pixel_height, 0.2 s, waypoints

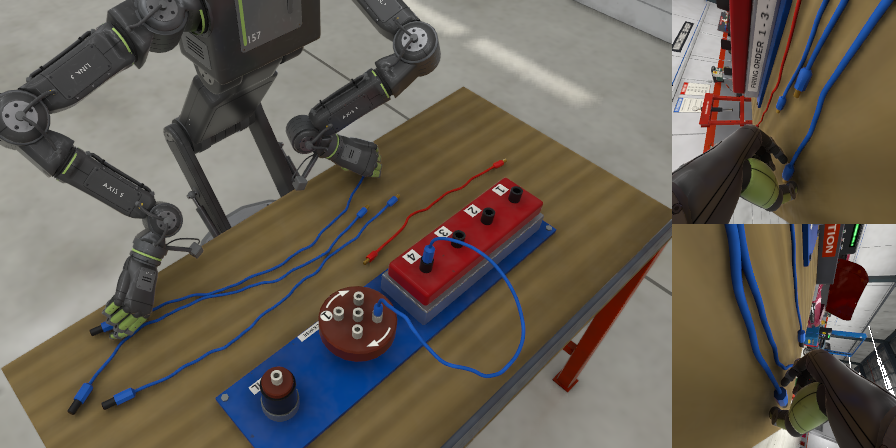R -422 992 607, -72 64 -26, 35 2 -94, 19, tips 15 23 124, 15 71 125, 6 44 74, -10 41 66, -21 39 59. L 78 991 1032, 28 76 58, -90 0 43, 15, tips 14 -25 124, 15 -68 125, 6 -43 74, -10 -40 66, -21 -39 59. Base. Camera 1004, 0 76 66, 100 0 0

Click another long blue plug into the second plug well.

R112322013500500500492t500506500i500495500m500500500r500500500l499500499 L366169011500500501493t501495500i501505500m500500500r500500500l500500500 B500500500
